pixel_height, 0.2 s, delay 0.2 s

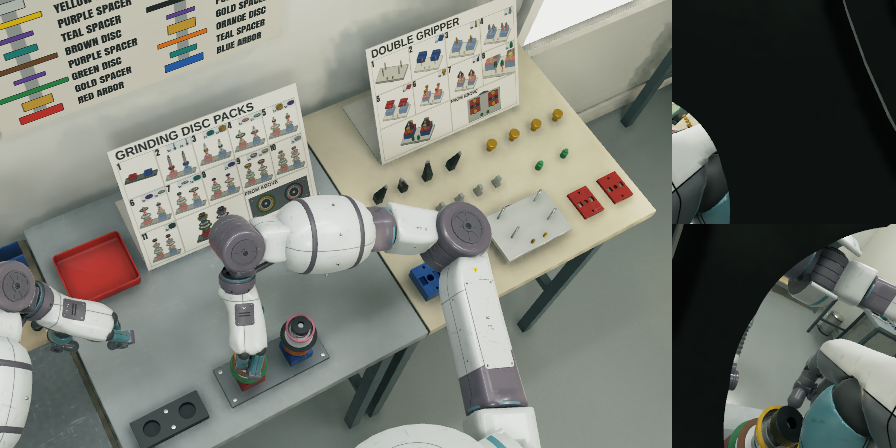R 1 1521 552, -3 100 -1, 12 -1 -99, 27, tips 24 25 133, 25 91 135, 8 54 93. L -276 1462 526, -1 100 0, -99 -1 -10, 29, tips 24 -24 133, 25 -92 135, 9 -54 92. Base. Camera 1676, 10 87 48, 99 -11 0

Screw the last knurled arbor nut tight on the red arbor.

R248351156501395499500t500500500i500500500m500501500 L093345215500500500499t500500500i500500500m500500500 B500500500
